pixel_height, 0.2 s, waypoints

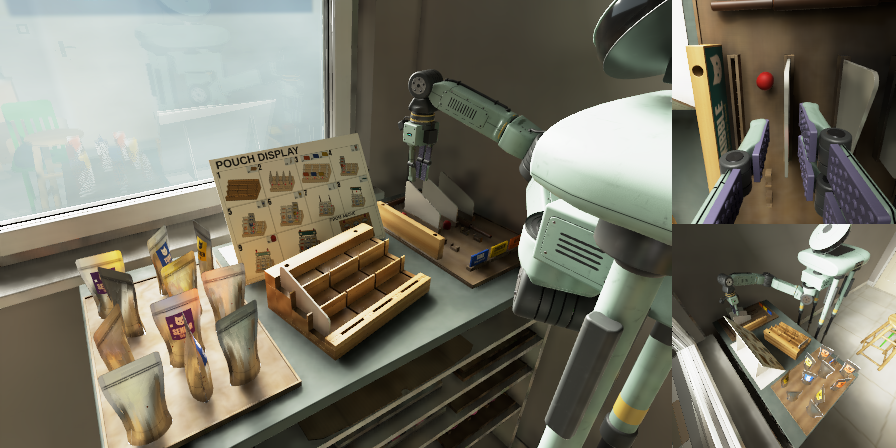R 231 430 1098, 0 100 -1, 84 1 55, 22. Base. Camera 585, 0 48 88, 100 0 0

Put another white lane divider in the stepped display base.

R416174148502500500500 B500500500
